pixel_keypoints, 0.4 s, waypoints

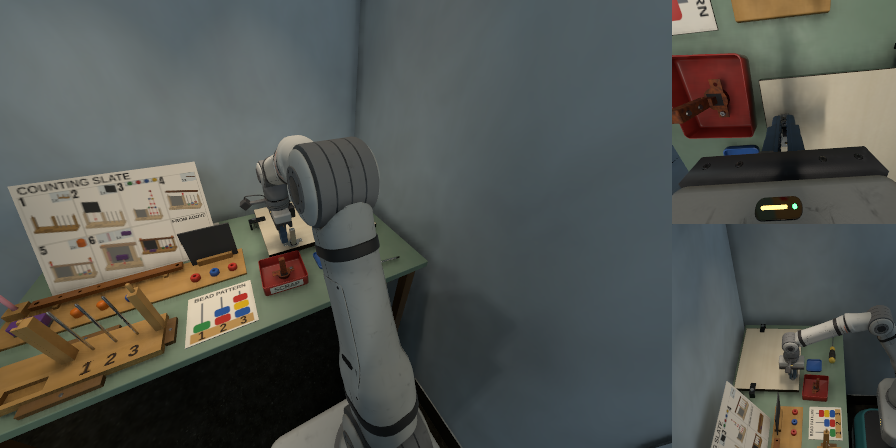R -170 45 729, 0 82 58, -43 -52 74, 7. Base. Camera 515, 0 -82 -58

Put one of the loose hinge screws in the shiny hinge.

R442474505448524510447519500 B500500500
